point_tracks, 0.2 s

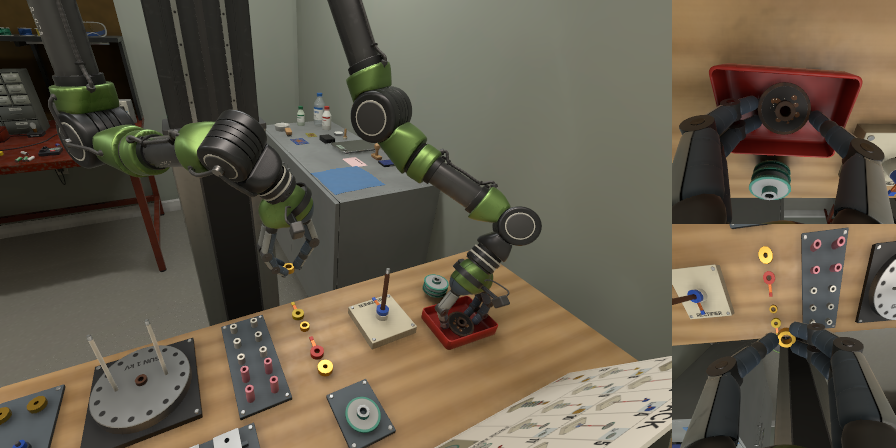R -84 71 598, -2 86 51, -91 19 -37, 12, tips 0 -14 146, 12 14 146, -12 14 146. L 270 207 722, -3 86 51, -94 15 -30, 53, tips 0 37 146, 12 -36 147, -12 -32 146. Base. Camera 561, 3 -86 -51
0: (285.4, 203.4, 0.537)
1: (297.2, 260.3, 0.604)
2: (280.4, 264.5, 0.592)
3: (0.000, -0.014, 0.146)
4: (0.012, 0.014, 0.146)
5: (-0.012, 0.014, 0.146)
10: (471.4, 274.8, 0.661)
11: (444.4, 321.8, 0.711)
12: (472.2, 313.8, 0.733)
13: (0.000, 0.037, 0.146)
14: (0.012, -0.036, 0.147)
15: (-0.012, -0.032, 0.146)
base: (0.000, 0.000, 0.000)

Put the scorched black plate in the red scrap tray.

0: (285.3, 203.3, 0.537)
1: (294.0, 261.0, 0.602)
2: (283.4, 263.6, 0.595)
3: (0.000, -0.006, 0.143)
4: (0.012, 0.007, 0.144)
5: (-0.012, 0.008, 0.144)
10: (472.8, 271.0, 0.656)
11: (443.9, 319.0, 0.704)
12: (474.8, 310.3, 0.729)
13: (0.000, 0.041, 0.146)
14: (0.012, -0.039, 0.147)
15: (-0.012, -0.038, 0.146)
